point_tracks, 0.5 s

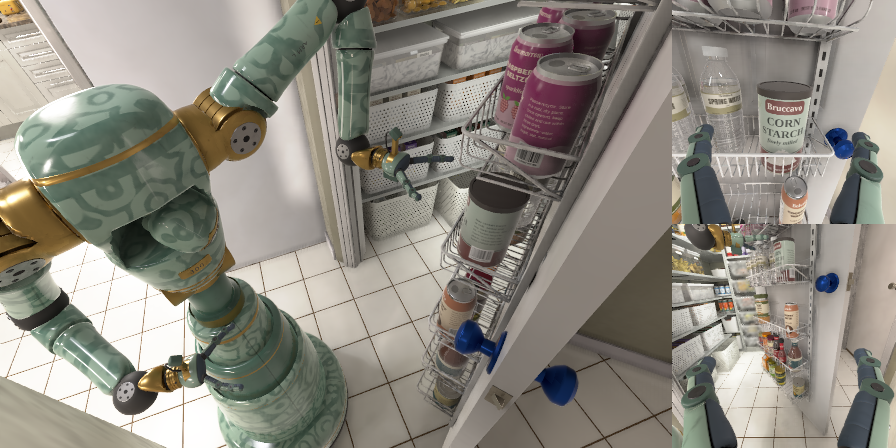R -175 230 587, 94 -31 14, 32 66 -68, 83, tips 0 -58 91, 0 58 92. L 167 -78 558, 78 39 -48, -61 62 -49, 83, tips 0 58 92, 0 -58 92. Camera 736, -11 -69 -72
0: (166.8, 379.6, 0.570)
1: (232.4, 328.1, 0.622)
2: (239.5, 382.4, 0.552)
3: (0.000, -0.058, 0.091)
4: (0.000, 0.058, 0.092)
10: (374.6, 155.5, 0.616)
11: (419.8, 194.2, 0.533)
12: (448.6, 160.2, 0.583)
13: (0.000, 0.058, 0.092)
14: (0.000, -0.058, 0.092)

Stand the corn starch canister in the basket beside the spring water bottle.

0: (166.8, 379.5, 0.570)
1: (232.4, 328.0, 0.622)
2: (239.5, 382.3, 0.552)
3: (0.000, -0.059, 0.091)
4: (0.000, 0.058, 0.091)
10: (372.3, 154.8, 0.619)
11: (417.0, 193.1, 0.535)
12: (445.8, 159.4, 0.586)
